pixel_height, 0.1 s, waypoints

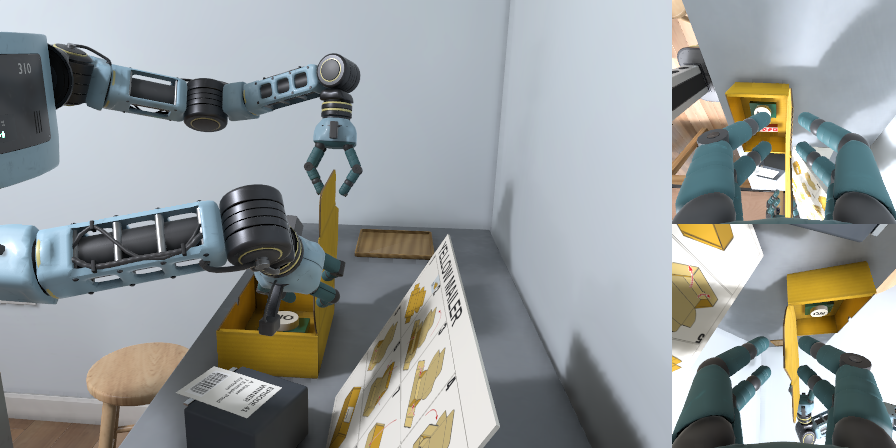R -37 307 743, 20 61 77, -96 -2 27, 30, tips 19 -23 131, 19 23 131, -19 23 131, -19 -23 131. L -5 258 1113, -5 96 -26, 100 3 -9, 28, tips 19 22 131, 19 -22 131, -19 -22 131, -19 22 131. Base. Camera 501, 0 28 96, 100 0 0

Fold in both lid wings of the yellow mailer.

R307284194500499499499t500500500i500501499m500500500r500500500 L339188242501501499500i500500500m500499500r500500500 B500500500
